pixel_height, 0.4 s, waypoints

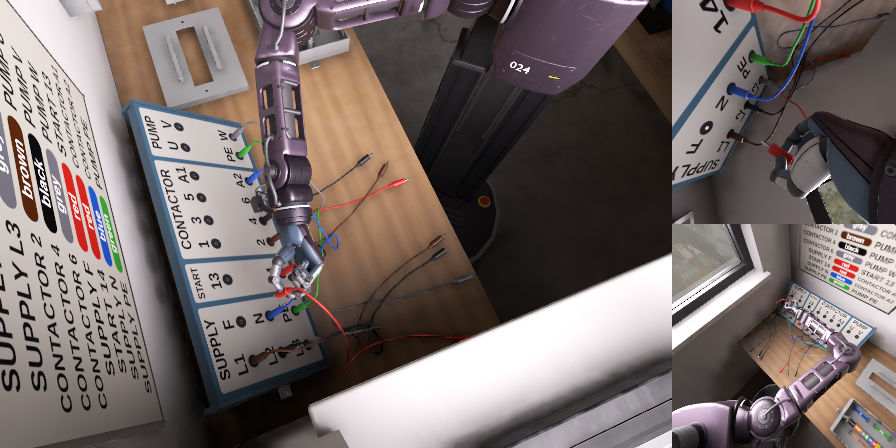R -54 728 138, -38 -6 -92, 74 58 -34, 1, tips 16 30 90, 15 49 92, 5 38 53, -9 36 47, -18 36 43. Base. Camera 958, 4 94 34, 100 -4 0

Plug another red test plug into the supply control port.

R254316185498501500499t503523483i505478482m500500499r500500500l500500499 B500500499
